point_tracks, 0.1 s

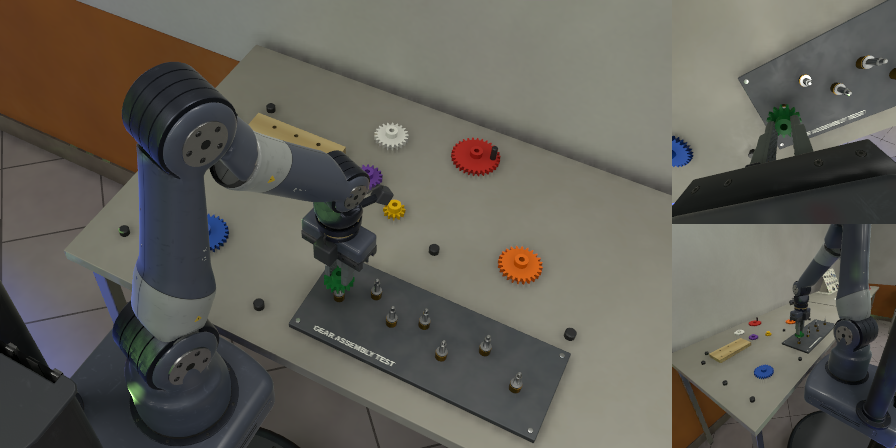R 5 78 1331, 0 62 79, 80 47 -37, 22. Base. Camera 1177, 0 -62 -78
0: (337.8, 225.8, 1.237)
1: (327.7, 265.1, 1.339)
2: (348.3, 277.6, 1.324)
base: (0.000, 0.000, 0.000)

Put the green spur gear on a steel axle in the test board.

0: (337.8, 228.2, 1.242)
1: (333.0, 270.4, 1.340)
2: (342.9, 276.4, 1.333)
